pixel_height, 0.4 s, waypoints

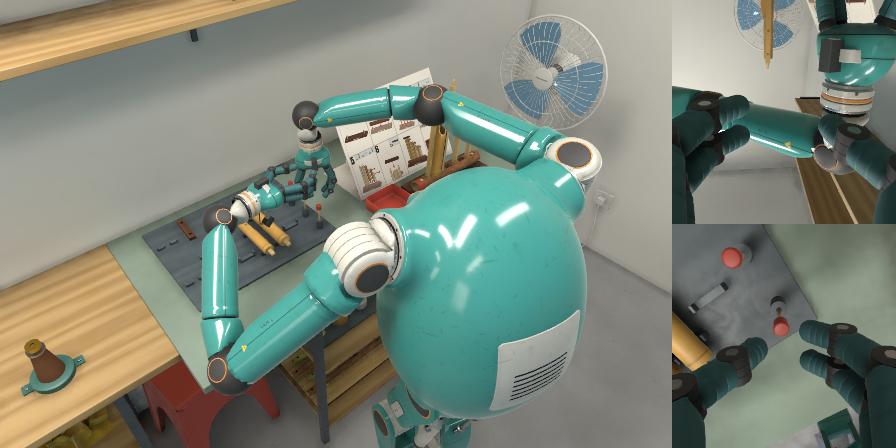R -69 820 1067, 6 100 2, 98 -7 17, 22, tips 0 -20 145, 12 19 147, -12 19 147. L -95 666 937, 69 1 73, -73 0 69, 48, tips 0 33 145, 12 -32 147, -12 -32 146. Base. Camera 961, -1 66 75, 100 2 0

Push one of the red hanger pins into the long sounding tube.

R316203097498502502501t500499500i500500500m500500500 L301172295500500500501t500500500i500499500m500499500
